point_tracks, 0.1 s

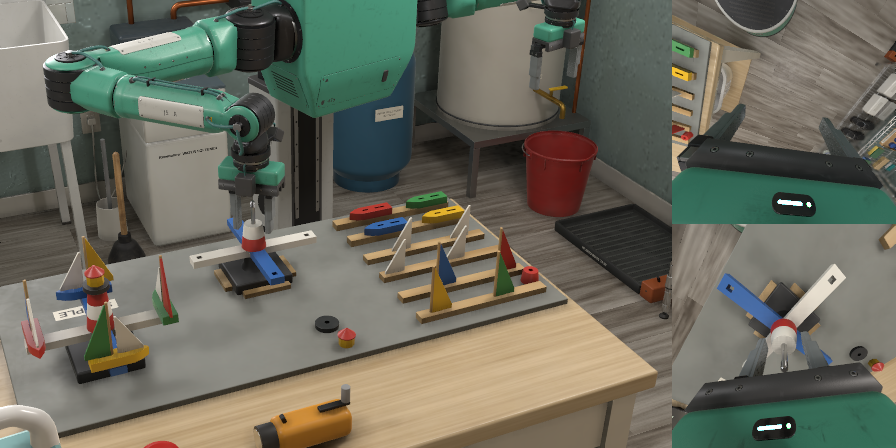R -151 -1 1805, -1 88 48, 97 13 -22, 50. L 464 -313 2111, -1 87 49, 78 -30 54, 110. Base. Camera 1833, 1 -88 -48
0: (250.3, 162.9, 1.748)
1: (234.3, 220.2, 1.812)
2: (270.6, 225.1, 1.797)
10: (559.1, 21.5, 2.052)
11: (572.5, 69.7, 2.146)
12: (532.0, 83.0, 2.076)
base: (0.000, 0.000, 0.000)

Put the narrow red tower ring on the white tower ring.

0: (249.6, 150.1, 1.736)
1: (233.6, 208.2, 1.801)
2: (270.1, 213.1, 1.785)
10: (559.0, 21.5, 2.052)
11: (572.4, 69.6, 2.146)
12: (531.9, 82.9, 2.076)
